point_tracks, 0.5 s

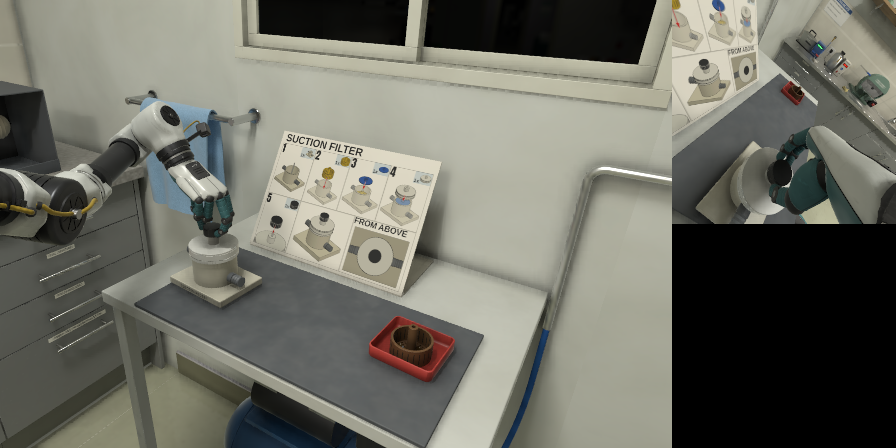R -251 5 967, -4 91 42, 87 24 -43, 32, tips 15 22 124, 24 69 125, 6 69 125, -10 43 56, -22 42 51. Base. Camera 568, 4 -91 -42
0: (206.8, 169.3, 0.916)
1: (201.5, 222.7, 0.978)
2: (221.1, 228.8, 0.956)
3: (0.015, 0.022, 0.124)
4: (0.024, 0.069, 0.125)
5: (0.006, 0.069, 0.125)
6: (-0.010, 0.043, 0.056)
7: (-0.022, 0.042, 0.051)
base: (0.000, 0.000, 0.000)

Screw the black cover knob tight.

0: (206.1, 169.9, 0.915)
1: (195.5, 227.7, 0.958)
2: (225.6, 225.1, 0.974)
3: (0.015, 0.019, 0.124)
4: (0.024, 0.074, 0.125)
5: (0.006, 0.074, 0.125)
6: (-0.010, 0.041, 0.062)
7: (-0.022, 0.041, 0.054)
